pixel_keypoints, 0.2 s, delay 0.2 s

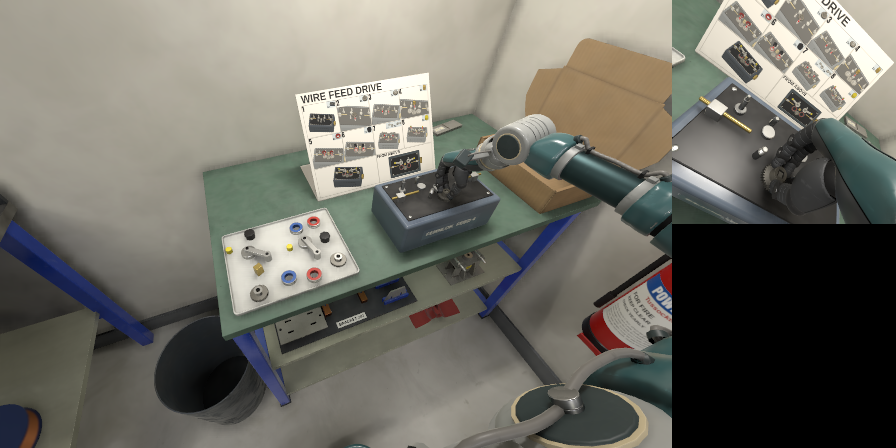R 273 -82 694, 0 67 74, -35 -69 63, 10, tips 15 33 124, 24 59 125, 5 57 125, -10 43 56, -22 42 51. Camera 1442, 0 -67 -74

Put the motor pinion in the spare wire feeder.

R624387503611454507607446498t501506498i499496499m500498499r500500500l501500500
